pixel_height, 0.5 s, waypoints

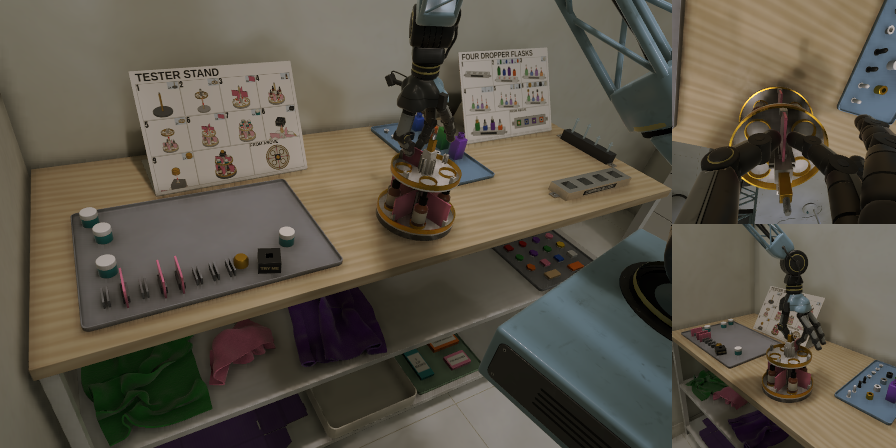R 241 495 1003, 9 99 6, 73 -11 67, 6, tips 0 -16 175, 30 99 174, 0 13 177, -30 104 172. Camera 684, 6 60 80, 99 -10 0

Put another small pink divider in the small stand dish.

R414140201500500500502t500499501i500525483m500501501r500520486
